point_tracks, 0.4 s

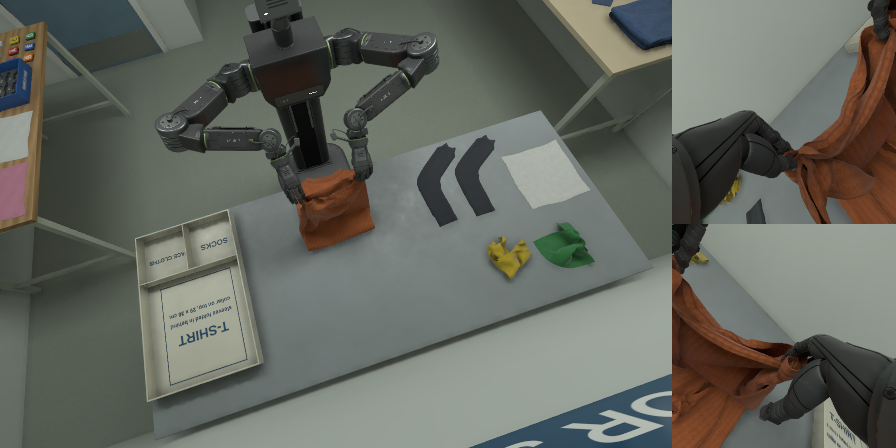R -130 -112 1058, 15 49 86, 42 76 -50, 61, tips 12 3 105, 18 76 106, 3 76 105, -11 76 102, -23 77 91. L 81 -161 1067, 10 51 85, -14 -84 52, 0, tips 13 -31 105, 18 -43 106, 3 -42 107, -11 -39 103, -23 -40 92. Base. Camera 1187, -7 -35 -93
0: (288.4, 169.1, 0.954)
1: (294.0, 183.0, 1.078)
2: (302.1, 199.3, 1.037)
3: (0.012, 0.003, 0.105)
4: (0.018, 0.076, 0.106)
5: (0.003, 0.076, 0.105)
6: (-0.011, 0.076, 0.102)
7: (-0.023, 0.077, 0.091)
10: (356.5, 153.2, 0.964)
11: (357.4, 175.1, 1.072)
12: (358.5, 179.5, 1.061)
13: (0.013, -0.031, 0.105)
14: (0.018, -0.043, 0.106)
15: (0.003, -0.042, 0.107)
16: (-0.011, -0.039, 0.103)
17: (-0.023, -0.040, 0.092)
base: (0.000, 0.000, 0.000)

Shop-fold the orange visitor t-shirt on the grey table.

0: (288.3, 171.9, 0.924)
1: (294.3, 187.1, 1.047)
2: (302.5, 203.5, 1.005)
4: (0.015, 0.076, 0.105)
5: (0.006, 0.074, 0.105)
7: (-0.023, 0.076, 0.091)
10: (360.3, 156.4, 0.936)
11: (361.0, 179.3, 1.042)
12: (362.1, 183.7, 1.031)
13: (0.020, -0.075, 0.075)
14: (0.015, -0.018, 0.092)
15: (0.005, -0.026, 0.097)
16: (-0.011, -0.039, 0.102)
17: (-0.024, -0.040, 0.092)
